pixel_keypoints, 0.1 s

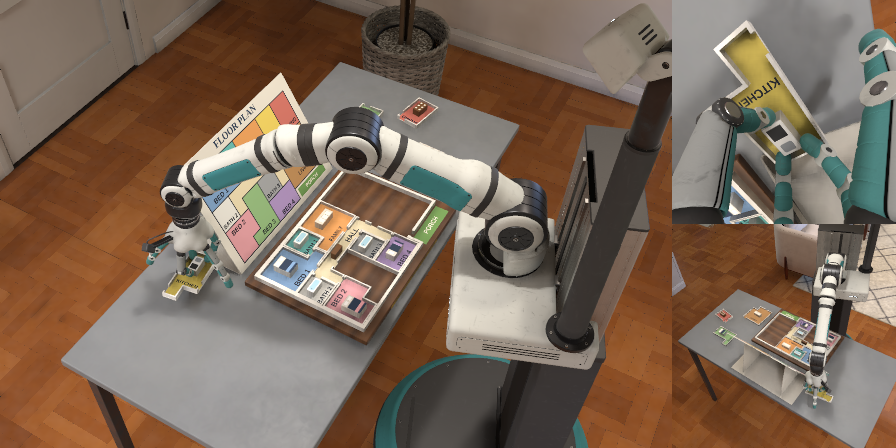R -324 90 1843, 0 67 74, 33 -70 63, 39, tips 0 -27 146, 99 -32 140, 16 19 146, -18 24 147, -99 -32 140. Base. Camera 1505, 0 -67 -75

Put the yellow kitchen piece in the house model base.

R369506484373569487378548483t500507497i494502504m494498498r507493497l507502504 B500500500
